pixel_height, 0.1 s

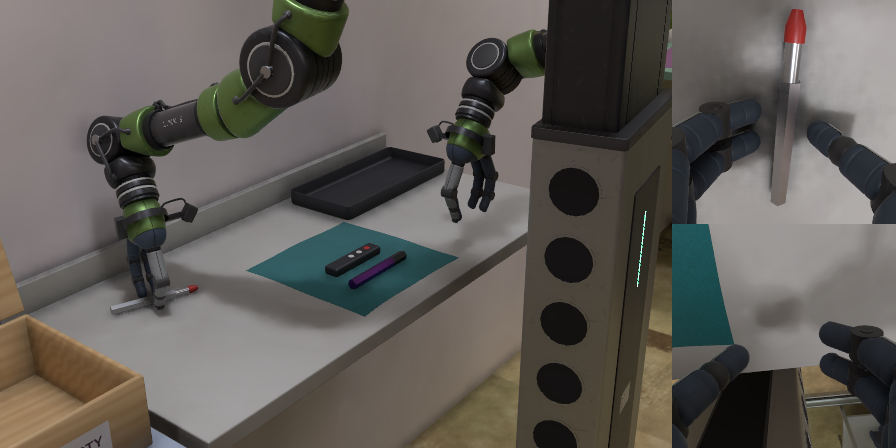R 202 573 1381, 0 100 0, 66 0 75, 46, tips 0 -32 146, 12 31 146, -12 31 146. L -300 624 1203, 1 100 0, 49 0 -87, 30, tips 0 24 145, 12 -23 146, -12 -23 146. Base. Camera 642, -1 40 92, 100 3 0

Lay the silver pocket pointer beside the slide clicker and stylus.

R467206069500500500501t500500500i500500500m500500500 L153294014500500500501t500499500i500500500m500499500 B500500500
